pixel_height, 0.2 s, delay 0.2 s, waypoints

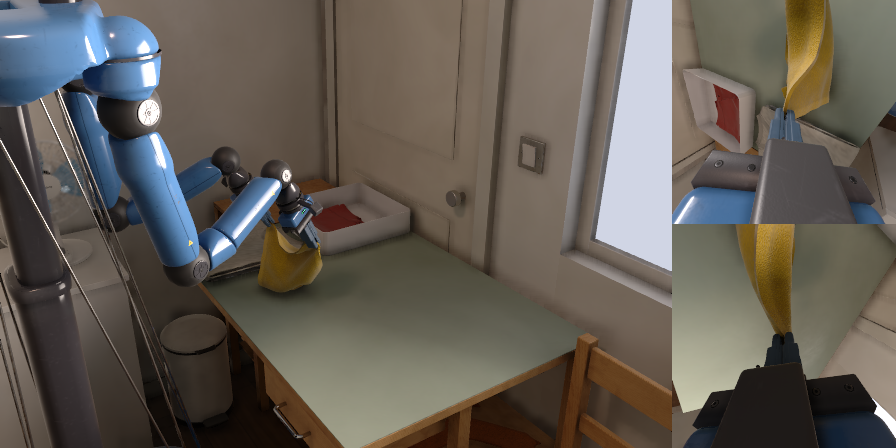R -74 734 1533, 36 91 22, 47 -38 80, 5. L -205 735 1678, 41 88 25, -75 48 -45, 3. Base. Camera 949, -1 41 91, 100 2 0

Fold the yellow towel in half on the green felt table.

R315228255515517493498 L273206253506500491499 B500500500
